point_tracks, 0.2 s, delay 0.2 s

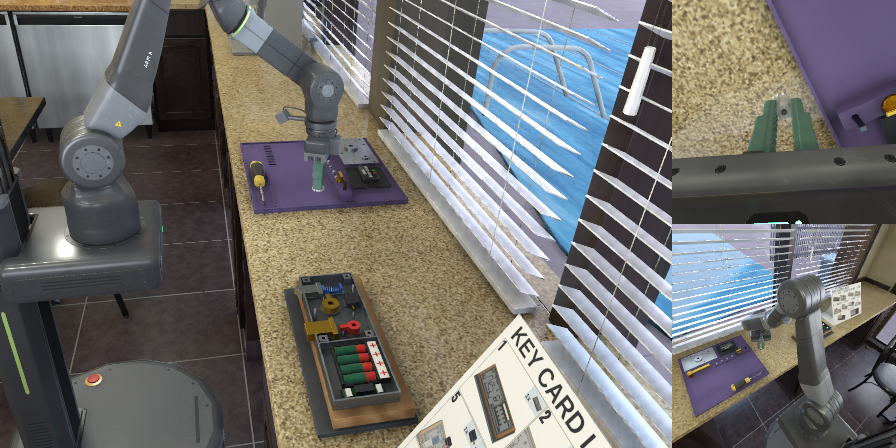R -40 -96 1304, -5 86 52, 18 -50 85, 13. Base. Camera 1544, 5 -86 -51
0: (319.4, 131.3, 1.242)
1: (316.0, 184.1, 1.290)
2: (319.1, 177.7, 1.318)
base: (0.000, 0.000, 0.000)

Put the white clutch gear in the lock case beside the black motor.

0: (327.1, 150.9, 1.155)
1: (322.6, 205.1, 1.209)
2: (327.0, 201.2, 1.224)
